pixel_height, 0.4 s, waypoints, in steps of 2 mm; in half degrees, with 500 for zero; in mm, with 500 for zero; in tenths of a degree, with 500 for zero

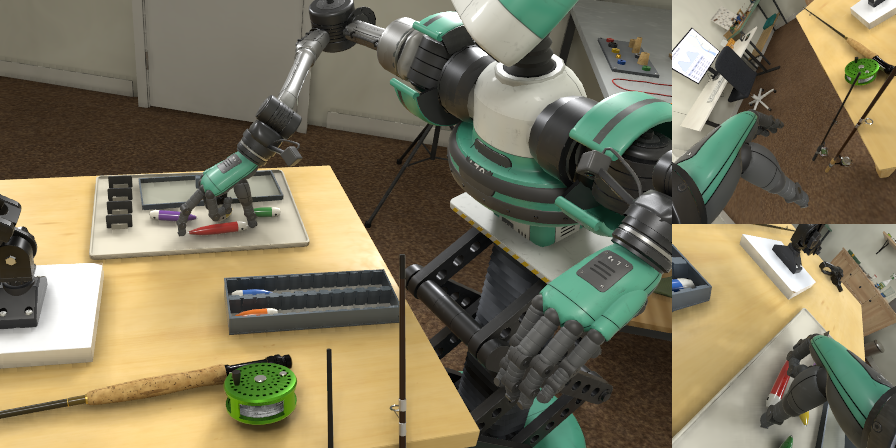R -147 667 1070, -1 100 0, -89 -1 -46, 75, tips 15 -9 124, 21 42 63, 4 120 123, -10 38 59, -21 38 54. L 258 460 524, 0 100 -1, 88 0 48, 96, tips 15 12 123, 21 -106 124, 4 -106 125, -13 -107 122, -28 -104 102. Base. Camera 1428, 4 52 86, 100 -9 0

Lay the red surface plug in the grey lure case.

R222226380500500500496t498501500i500500500m500493502r500500499l500500500 L551362484 B500500500
